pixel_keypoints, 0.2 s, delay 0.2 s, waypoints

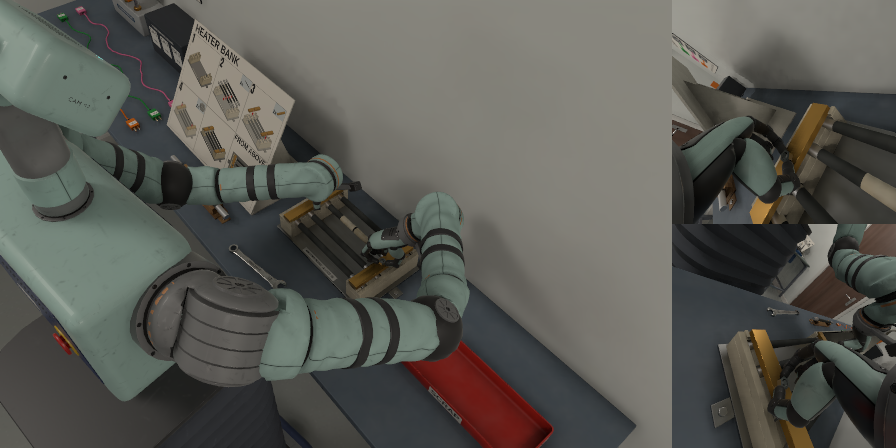R 95 83 1169, 1 64 77, -94 -26 23, 5, tips 14 26 90, 17 49 91, 6 38 52. L -52 -50 1283, 1 64 77, 34 72 -60, 5, tips 14 -27 89, 16 -50 90, 5 -37 53. Base. Camera 1011, -1 -64 -77

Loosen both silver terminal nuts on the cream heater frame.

R547501500549564495539549504t500496500i500504500m500500500 L474410501474474499478459503t500504500i500496501m500500500 B500500500
